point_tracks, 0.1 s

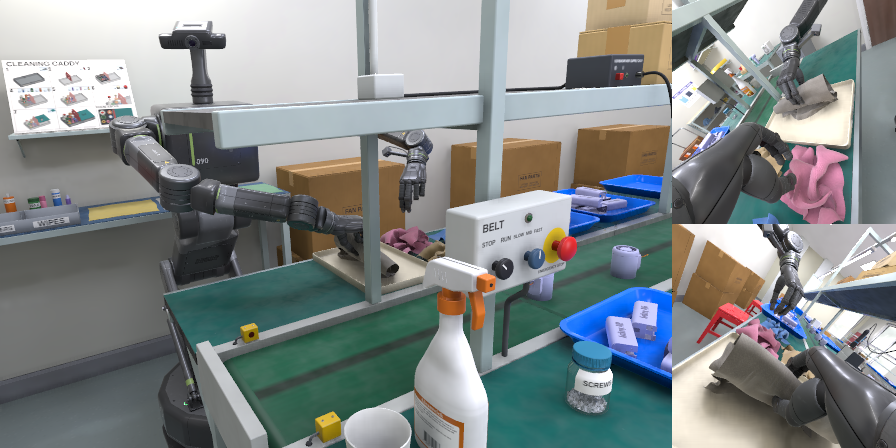R 67 68 1250, 37 80 48, 79 -54 29, 14, tips 16 33 123, 24 61 125, 6 61 125, -10 43 56, -22 42 51. L 217 -50 1407, 0 99 14, 33 -13 94, 18, tips 15 -30 124, 24 -63 125, 7 -64 125, -10 -40 66, -21 -39 59. Base. Camera 461, -5 -96 -27
0: (343.8, 212.1, 1.193)
1: (355.0, 251.4, 1.246)
2: (364.7, 244.6, 1.255)
3: (0.016, 0.033, 0.123)
4: (0.024, 0.061, 0.125)
5: (0.006, 0.061, 0.125)
6: (-0.010, 0.043, 0.056)
7: (-0.022, 0.042, 0.051)
10: (407.2, 166.7, 1.390)
11: (407.5, 205.8, 1.425)
12: (405.2, 207.1, 1.389)
13: (0.015, -0.030, 0.124)
14: (0.024, -0.063, 0.125)
15: (0.007, -0.064, 0.125)
16: (-0.010, -0.040, 0.066)
17: (-0.021, -0.039, 0.059)
base: (0.000, 0.000, 0.000)

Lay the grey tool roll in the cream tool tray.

0: (343.8, 212.1, 1.193)
1: (356.7, 250.3, 1.247)
2: (362.5, 246.3, 1.253)
3: (0.017, 0.043, 0.120)
4: (0.023, 0.055, 0.123)
5: (0.005, 0.055, 0.122)
10: (407.2, 166.8, 1.390)
11: (407.5, 205.9, 1.425)
12: (405.2, 207.1, 1.389)
14: (0.023, -0.063, 0.125)
15: (0.006, -0.065, 0.125)
16: (-0.010, -0.041, 0.066)
17: (-0.021, -0.040, 0.059)
